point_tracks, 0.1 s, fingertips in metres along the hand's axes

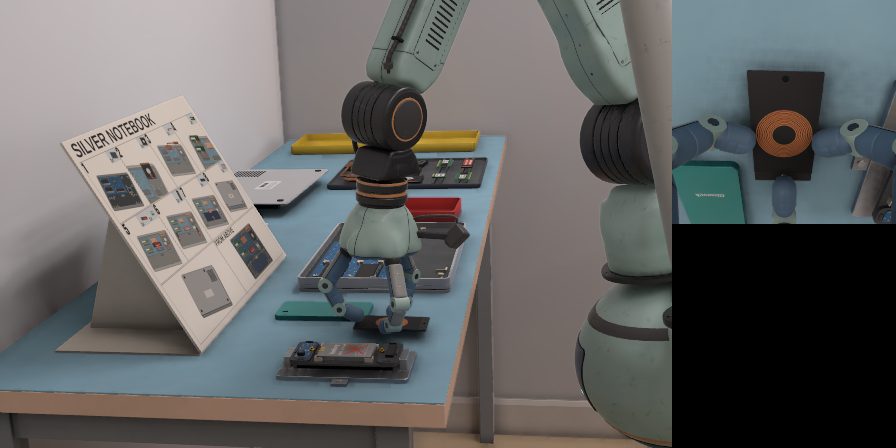R 50 120 1244, -2 97 25, -64 18 -75, 40, tips 0 -31 133, 24 16 133, -21 12 130. Base. Camera 435, -5 -97 -24
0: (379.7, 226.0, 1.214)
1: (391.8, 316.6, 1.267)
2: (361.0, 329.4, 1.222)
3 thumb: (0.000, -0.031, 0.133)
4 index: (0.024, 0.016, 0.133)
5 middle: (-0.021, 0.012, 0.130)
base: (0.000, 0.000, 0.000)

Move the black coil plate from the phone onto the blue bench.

0: (380.9, 233.1, 1.218)
1: (389.2, 324.5, 1.265)
2: (366.1, 334.4, 1.231)
3 thumb: (0.000, -0.027, 0.131)
4 index: (0.021, 0.012, 0.130)
5 middle: (-0.021, 0.013, 0.130)
